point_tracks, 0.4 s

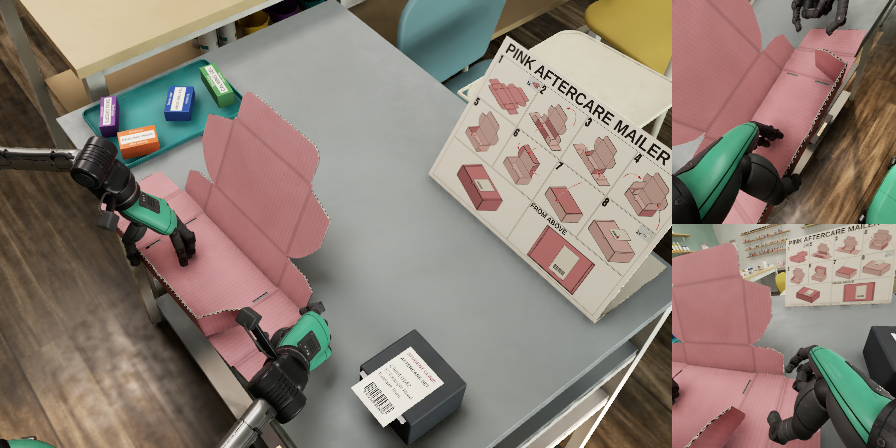R -83 160 1194, -42 0 91, 80 -47 37, 40, tips 15 9 117, 15 85 118, 6 44 74, -10 40 66, -22 39 60. L -323 58 1290, -28 71 65, -93 -4 -37, 71, tips 21 -24 124, 21 -106 124, 3 -114 123, -12 -107 122, -28 -104 102. Base. Camera 1895, 0 -63 -78
0: (312.7, 333.0, 1.086)
1: (267.3, 332.7, 1.183)
2: (298.4, 313.0, 1.206)
3: (0.015, 0.009, 0.117)
4: (0.015, 0.085, 0.118)
5: (0.006, 0.044, 0.074)
6: (-0.010, 0.040, 0.066)
7: (-0.022, 0.039, 0.060)
10: (157.5, 206.7, 1.213)
11: (121.2, 256.2, 1.273)
12: (175.0, 257.4, 1.307)
13: (0.021, -0.024, 0.124)
14: (0.021, -0.106, 0.124)
15: (0.003, -0.114, 0.123)
16: (-0.012, -0.107, 0.122)
17: (-0.028, -0.104, 0.102)
base: (0.000, 0.000, 0.000)

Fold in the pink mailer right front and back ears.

0: (320.2, 334.1, 1.086)
1: (273.1, 334.6, 1.182)
2: (303.6, 314.2, 1.206)
7: (-0.021, 0.039, 0.060)
10: (162.0, 211.0, 1.227)
11: (120.9, 259.0, 1.282)
12: (175.4, 262.1, 1.320)
13: (0.020, -0.026, 0.124)
15: (0.002, -0.123, 0.122)
